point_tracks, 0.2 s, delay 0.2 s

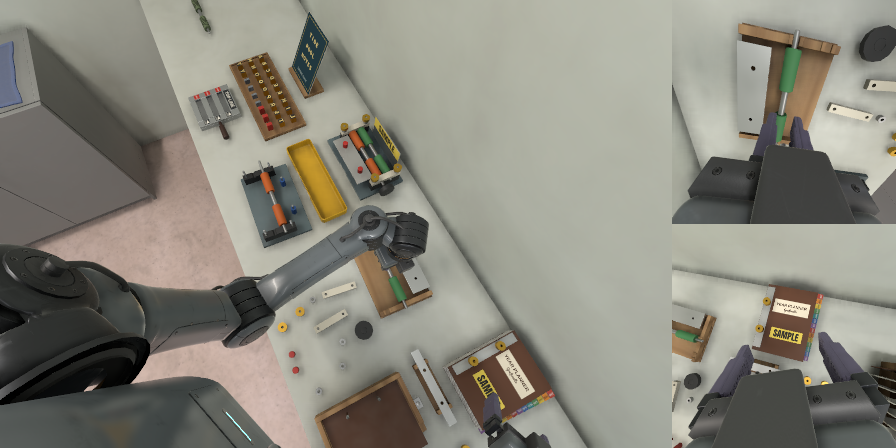R 337 372 606, 38 -10 92, 75 62 -24, 94. L 140 97 823, -1 36 93, -92 36 -14, 22. Base. Head 42 69. Camera 902, 0 -36 -93
0: (525.1, 473.5, 0.496)
1: (488.6, 398.8, 0.620)
2: (542.3, 445.4, 0.593)
10: (399.1, 247.4, 0.711)
11: (382.7, 264.0, 0.820)
12: (397.6, 257.9, 0.826)
base: (0.000, 0.000, 0.000)
head: (0.725, 1.200)

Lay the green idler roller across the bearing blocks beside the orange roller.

0: (524.7, 473.3, 0.496)
1: (488.3, 398.6, 0.621)
2: (541.9, 445.2, 0.593)
10: (399.3, 251.3, 0.730)
11: (383.5, 267.2, 0.839)
12: (398.1, 261.1, 0.845)
